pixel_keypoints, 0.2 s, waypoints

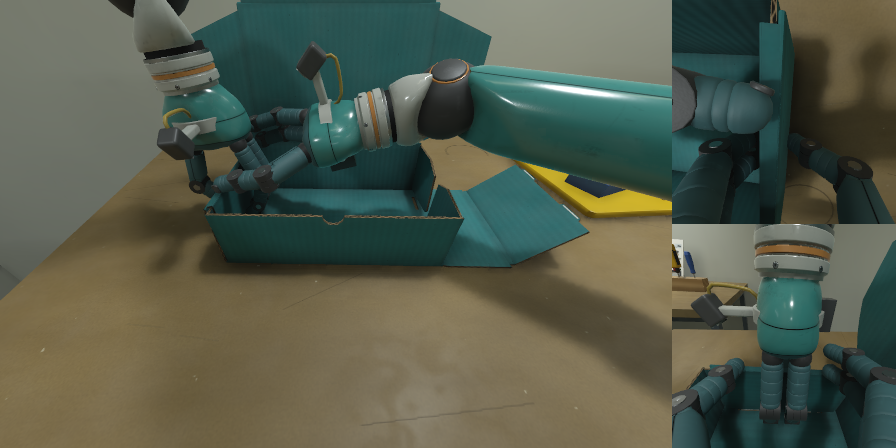R -115 -80 306, -96 19 20, 0 -72 69, 80, tips 0 -50 145, 12 48 147, -12 48 147. L -127 -27 353, 13 76 63, -99 9 10, 5, tips 0 10 143, 12 -12 146, -12 -12 146. Base. Head 0 40. Camera 233, 0 -77 -64

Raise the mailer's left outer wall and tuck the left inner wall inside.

R498368507391448507413373511t500499500i500500500 L368337502401471501414469503t500496499i500503499m500505498 B500500500
